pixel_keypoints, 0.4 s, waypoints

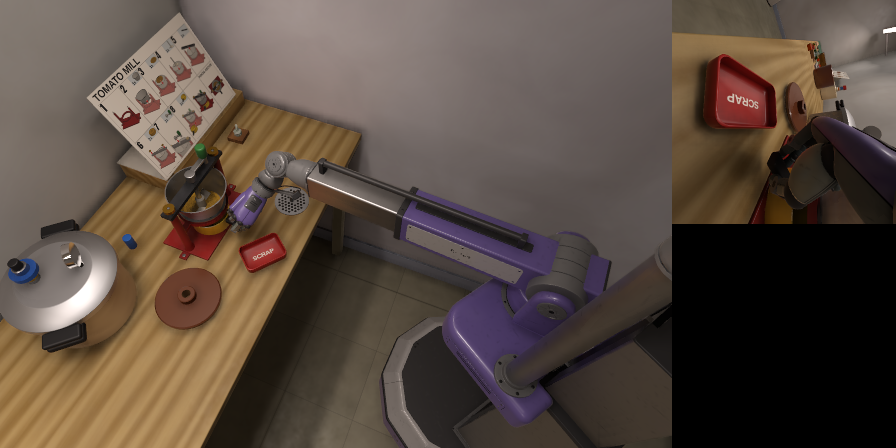R -274 -1 1212, -51 29 81, -37 78 -51, 17, tips 15 30 122, 24 62 123, 6 62 123, -8 29 65, -17 31 56. Base. Camera 1069, 2 -54 -84

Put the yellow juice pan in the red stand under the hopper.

R416477500403492497400501503t502515495i499491498m500493497r500500499l501500501 B500500500
